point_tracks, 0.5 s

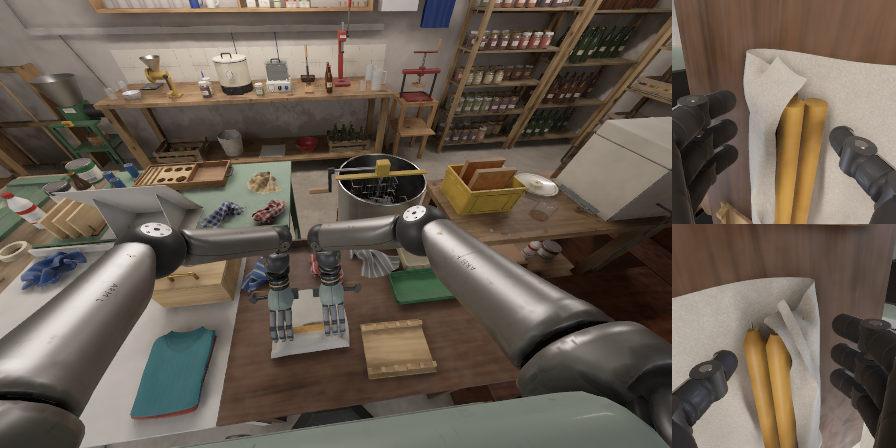R -8 318 736, 6 96 28, 10 27 -96, 69, tips 0 -44 145, 23 43 147, 0 42 147, -23 43 147. L -164 332 723, 6 97 25, -9 -25 97, 68, tips 0 44 145, 23 -42 147, 0 -42 147, -23 -43 147. Base. Camera 816, 0 -69 -73
0: (330.1, 287.7, 0.703)
1: (331.4, 310.9, 0.779)
2: (334.0, 329.6, 0.693)
3: (0.000, -0.044, 0.145)
4: (0.023, 0.043, 0.147)
5: (0.000, 0.042, 0.147)
6: (-0.023, 0.043, 0.147)
10: (279.9, 292.7, 0.693)
11: (286.0, 316.8, 0.766)
12: (282.4, 335.7, 0.681)
13: (0.000, 0.044, 0.145)
14: (0.023, -0.042, 0.147)
15: (0.000, -0.042, 0.147)
16: (-0.023, -0.043, 0.147)
base: (0.000, 0.000, 0.000)

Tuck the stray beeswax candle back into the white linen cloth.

0: (329.6, 288.7, 0.698)
1: (331.0, 310.4, 0.779)
2: (333.5, 330.2, 0.694)
3: (0.000, -0.045, 0.145)
5: (0.000, 0.043, 0.147)
10: (281.8, 294.1, 0.687)
11: (287.9, 316.7, 0.765)
12: (284.6, 336.8, 0.680)
15: (0.000, -0.043, 0.147)
16: (-0.023, -0.042, 0.147)
